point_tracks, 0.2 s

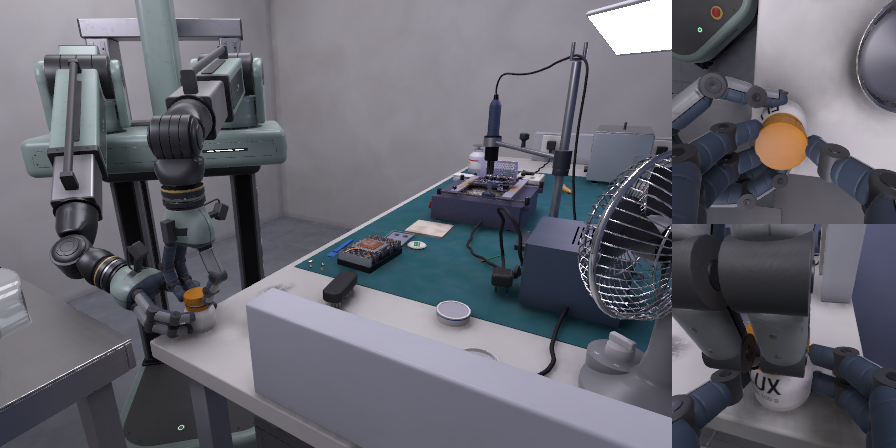R -228 145 676, 91 36 -19, -31 31 -90, 39, tips 0 -31 146, 12 25 145, -12 26 144. L -221 110 662, 1 94 34, 86 17 -47, 30, tips 0 23 144, 12 -24 146, -12 -23 145. Camera 1174, -2 -95 -32
0: (133.9, 283.7, 0.699)
1: (205.3, 303.6, 0.702)
2: (183.2, 321.8, 0.650)
3: (0.000, -0.031, 0.146)
4: (0.012, 0.025, 0.145)
5: (-0.012, 0.026, 0.144)
10: (186.5, 220.9, 0.621)
11: (207.5, 295.9, 0.650)
12: (185.3, 288.2, 0.674)
13: (0.000, 0.023, 0.144)
14: (0.012, -0.024, 0.146)
15: (-0.012, -0.023, 0.145)

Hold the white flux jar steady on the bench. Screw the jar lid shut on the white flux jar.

0: (133.5, 284.0, 0.697)
1: (203.4, 305.1, 0.697)
2: (187.3, 319.0, 0.657)
3: (0.000, -0.021, 0.143)
4: (0.012, 0.018, 0.144)
5: (-0.012, 0.018, 0.143)
10: (186.2, 222.1, 0.621)
11: (203.6, 296.0, 0.653)
12: (188.2, 290.2, 0.671)
13: (0.000, 0.015, 0.141)
14: (0.012, -0.016, 0.144)
15: (-0.012, -0.015, 0.143)
